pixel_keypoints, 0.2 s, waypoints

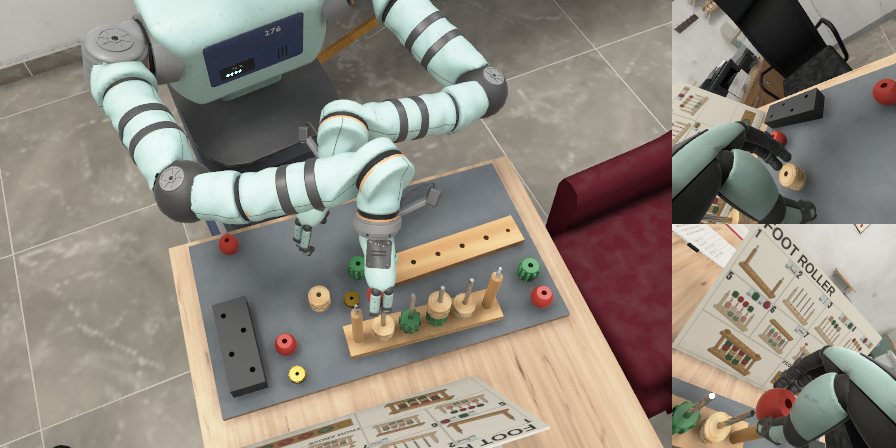R 69 103 964, 4 50 86, -10 86 -50, 30, tips 13 18 105, 18 60 105, 3 62 106. L -36 14 1103, 5 51 86, 48 -77 42, 46, tips 13 -10 104, 18 -69 106, 3 -69 105. Camera 1077, -5 -50 -86

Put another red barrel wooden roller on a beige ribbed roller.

R550548508549586503548618511t501514497i499492498m500494498 L443451522463485520439529520t500501500i500500500
